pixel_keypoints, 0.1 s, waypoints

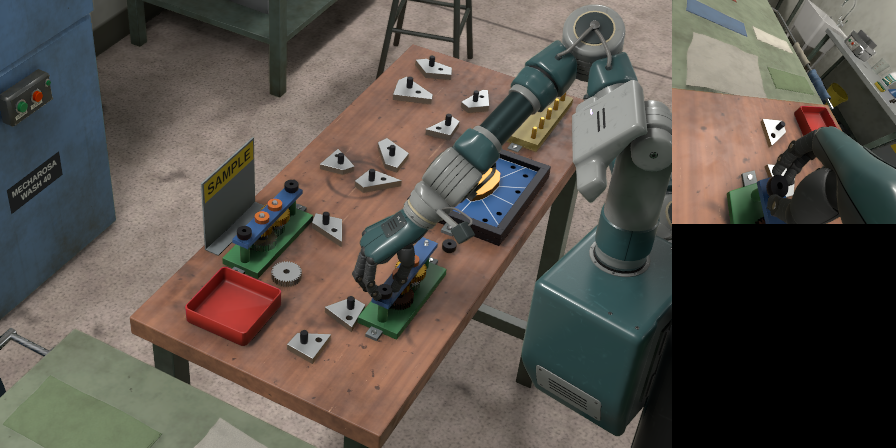R 79 104 1824, -3 77 64, -96 16 -23, 19, tips 14 29 124, 24 62 125, 6 62 125, -10 43 56, -22 42 51. Base. Camera 1347, 3 -76 -65

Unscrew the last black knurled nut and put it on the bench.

R550510501560593500534596502t500499500i500502500m499502500r500500500l500500500 B500500500
